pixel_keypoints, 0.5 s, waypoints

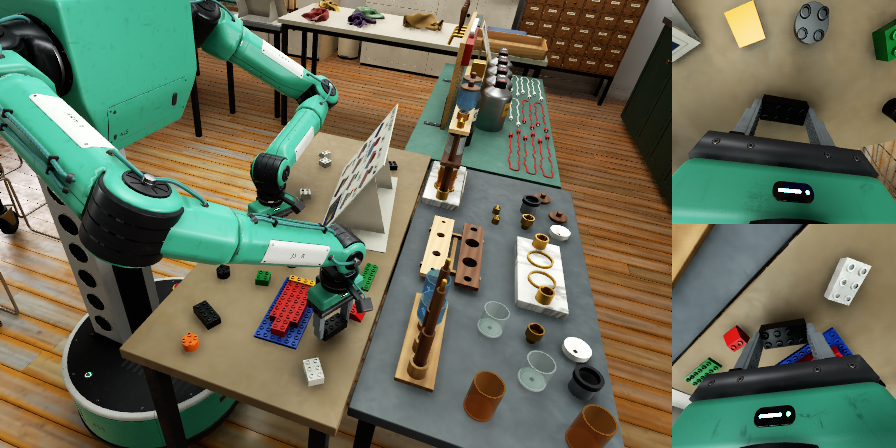R -9 211 921, -8 80 59, -74 35 -57, 62. L -174 37 1170, -8 80 59, -73 35 -58, 62. Base. Camera 1475, 8 -80 -59

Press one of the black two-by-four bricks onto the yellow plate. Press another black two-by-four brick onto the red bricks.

R488549514500607499468617525 L434463500424527502446512498 B500500500
